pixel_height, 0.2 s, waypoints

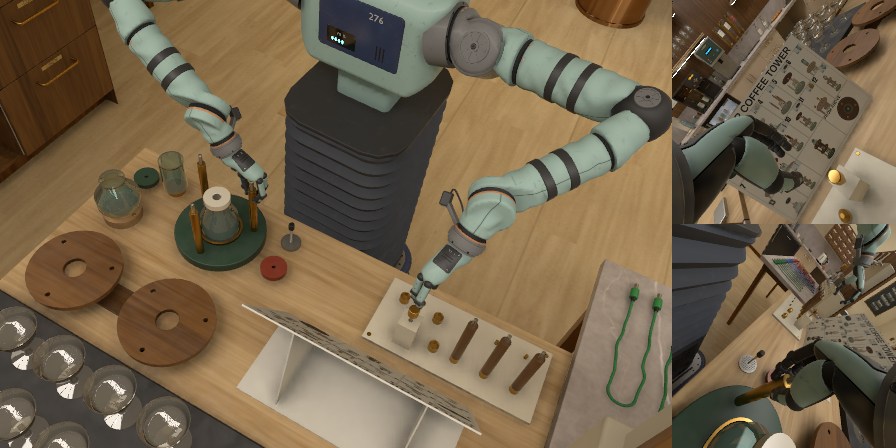R -102 964 820, -1 100 0, 82 1 -58, 7, tips 10 29 104, 21 46 104, 4 52 105. L 232 884 542, 0 100 0, 69 0 73, 30, tips 10 -18 104, 17 -61 106, 3 -61 105. Base. Camera 1115, 6 79 61, 100 -8 0

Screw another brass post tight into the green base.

R252192150500539499493t508529486i495487494m500486494 L425291230500500500501t500500500m501500501 B500500500
